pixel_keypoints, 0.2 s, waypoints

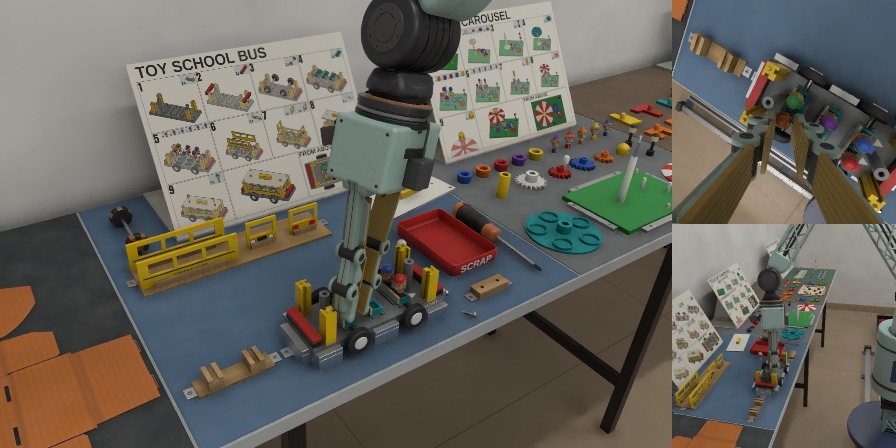R 21 97 789, -19 93 33, 57 -17 81, 21. Base. Camera 579, 2 -84 -54

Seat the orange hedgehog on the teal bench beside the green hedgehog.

R534482500503617492526600507 B500500500
